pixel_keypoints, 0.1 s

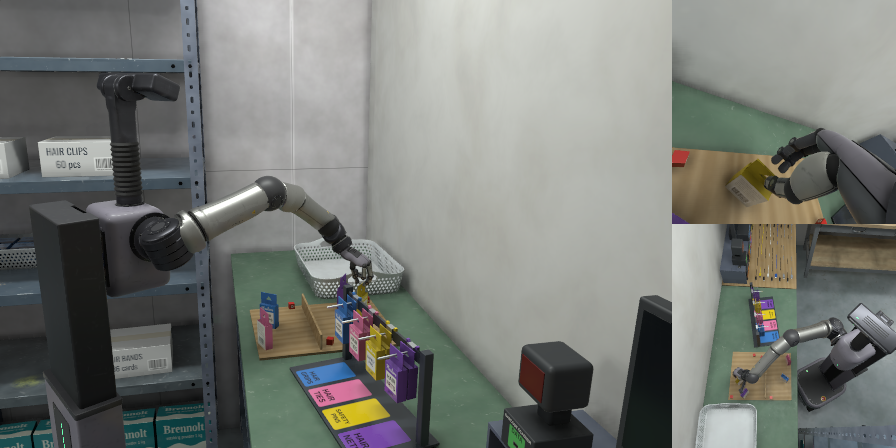R 77 173 1684, 5 93 37, 89 13 -43, 14, tips 12 26 105, 20 53 106, 5 52 105, -8 34 56. Base. Camera 721, 1 -97 -26

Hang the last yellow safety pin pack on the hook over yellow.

R523534501519586501529589501t500500500r500500499 B500500500
